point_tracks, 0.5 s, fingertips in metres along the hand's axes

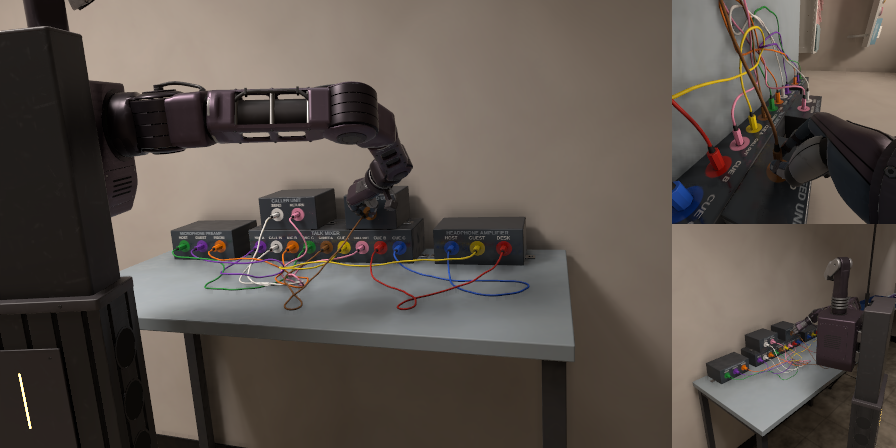R 73 -25 1323, 27 51 82, -95 2 30, 1, tips 14 31 103, 13 50 106, 5 38 53, -8 36 47, -18 35 43. Base. Camera 363, -8 -98 -19
0: (353.7, 183.5, 1.225)
1: (370.1, 212.4, 1.320)
2: (361.6, 212.6, 1.326)
3 thumb: (0.014, 0.031, 0.103)
4 index: (0.013, 0.050, 0.106)
5 middle: (0.005, 0.038, 0.053)
6 ring: (-0.008, 0.036, 0.047)
7 little: (-0.018, 0.035, 0.043)
base: (0.000, 0.000, 0.000)

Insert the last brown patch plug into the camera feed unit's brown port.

0: (350.3, 186.3, 1.216)
1: (370.4, 213.8, 1.309)
2: (358.0, 214.1, 1.319)
3 thumb: (0.013, 0.024, 0.104)
4 index: (0.013, 0.056, 0.105)
5 middle: (0.005, 0.037, 0.056)
6 ring: (-0.008, 0.034, 0.052)
7 little: (-0.018, 0.034, 0.046)
